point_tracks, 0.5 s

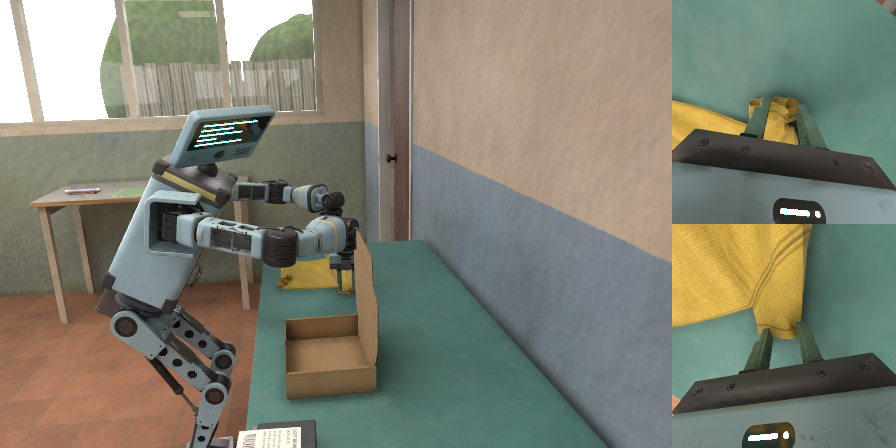R 37 213 1719, 3 96 27, 100 -2 -4, 34. L -5 107 2100, 3 96 27, 95 -11 30, 37. Base. Camera 693, -3 -96 -27
0: (345.1, 252.5, 1.687)
1: (338.1, 286.2, 1.720)
2: (354.0, 286.0, 1.718)
10: (332.9, 220.9, 2.068)
11: (340.3, 248.1, 2.109)
12: (327.1, 249.8, 2.091)
base: (0.000, 0.000, 0.000)

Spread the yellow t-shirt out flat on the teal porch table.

0: (342.0, 240.0, 1.676)
1: (332.8, 274.1, 1.711)
2: (353.3, 274.0, 1.706)
10: (327.5, 208.7, 2.043)
11: (337.3, 236.5, 2.082)
12: (319.5, 238.0, 2.068)
